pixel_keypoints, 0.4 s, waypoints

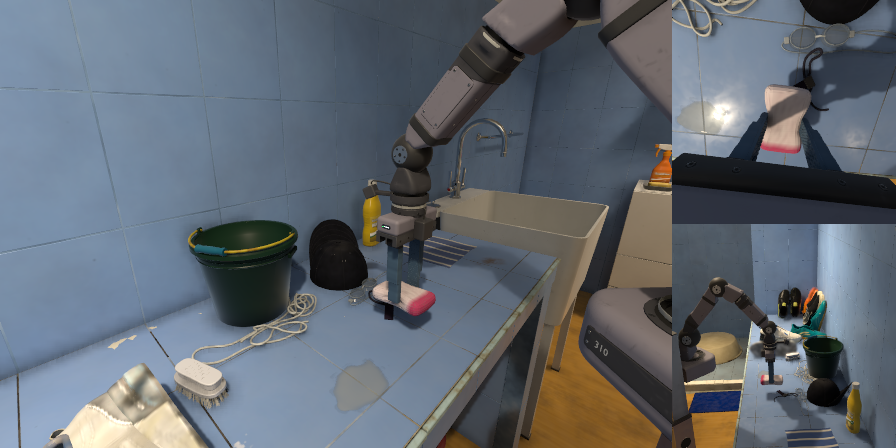R 138 134 642, 2 95 32, 73 -23 64, 53. Camera 409, -2 -95 -30

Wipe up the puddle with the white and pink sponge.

R569553368553656374576632377
